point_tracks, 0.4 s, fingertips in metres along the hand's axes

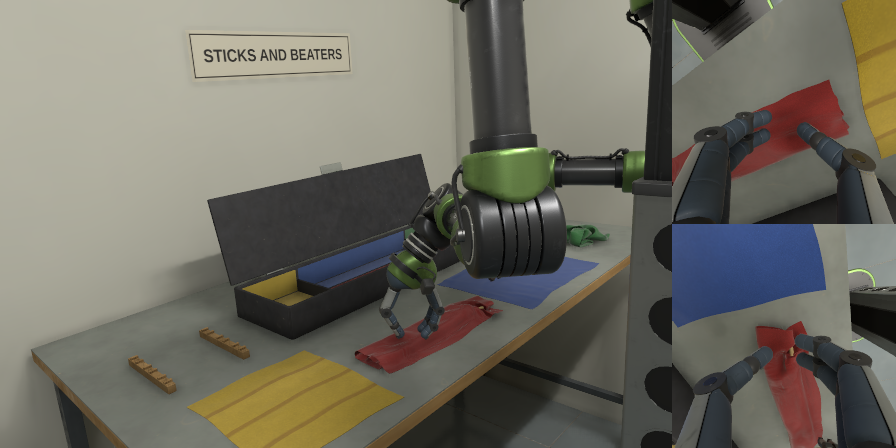R 336 103 1184, 8 97 23, 55 15 -82, 25, tips 0 -21 145, 12 21 147, -12 21 147. L 142 196 998, 4 96 27, -99 7 -12, 28, tips 0 23 146, 12 -22 147, -12 -22 147. Base. Camera 1295, -8 -97 -24
0: (485.9, 216.7, 1.156)
1: (479.0, 267.2, 1.202)
2: (494.8, 271.7, 1.165)
3 thumb: (0.000, -0.021, 0.145)
4 index: (0.012, 0.021, 0.147)
5 middle: (-0.012, 0.021, 0.147)
10: (410.7, 267.6, 0.966)
11: (398.4, 329.3, 0.996)
12: (423.3, 326.7, 1.001)
13 thumb: (0.000, 0.023, 0.146)
14 index: (0.012, -0.022, 0.147)
15 middle: (-0.012, -0.022, 0.147)
base: (0.000, 0.000, 0.000)

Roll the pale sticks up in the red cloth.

0: (492.0, 214.5, 1.163)
1: (485.4, 264.6, 1.210)
2: (500.3, 269.2, 1.172)
10: (413.3, 275.6, 0.970)
11: (404.3, 339.3, 0.990)
12: (425.5, 333.0, 1.009)
